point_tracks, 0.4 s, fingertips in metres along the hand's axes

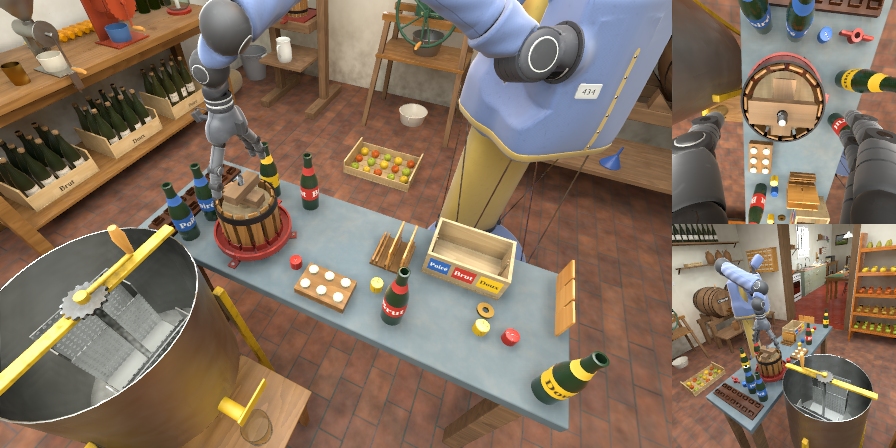R -255 -139 853, -1 67 74, 40 -68 61, 152, tips 0 -91 177, 15 90 178, -15 90 178. Base. Camera 824, 1 -66 -75
0: (226.1, 129.0, 0.764)
1: (216.6, 190.0, 0.800)
2: (255.2, 151.5, 0.906)
3 thumb: (0.000, -0.091, 0.177)
4 index: (0.015, 0.090, 0.178)
5 middle: (-0.015, 0.090, 0.178)
base: (0.000, 0.000, 0.000)

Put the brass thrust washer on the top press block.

0: (228.1, 122.2, 0.746)
1: (220.8, 183.4, 0.786)
2: (255.4, 147.4, 0.885)
3 thumb: (0.000, -0.079, 0.176)
4 index: (0.015, 0.079, 0.178)
5 middle: (-0.015, 0.078, 0.178)
